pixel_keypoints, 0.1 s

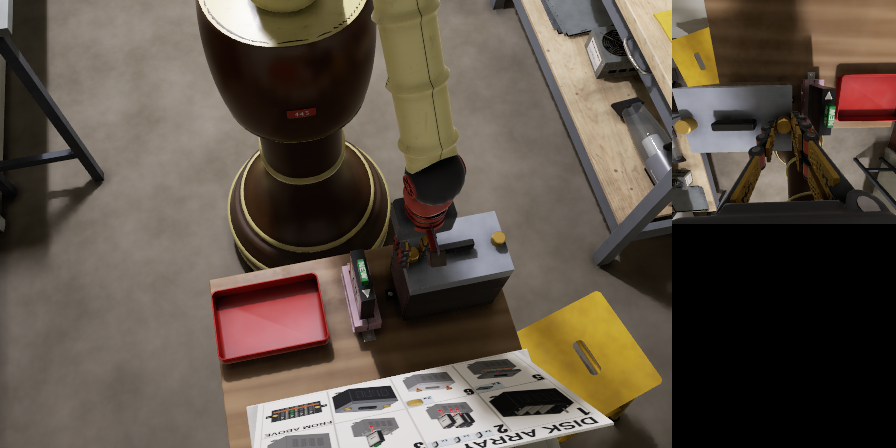R 136 48 1125, 0 41 91, -98 20 -9, 23. Base. Camera 1260, -2 -43 -90

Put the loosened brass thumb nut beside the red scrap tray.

R583497499586536498566543499 B500500500
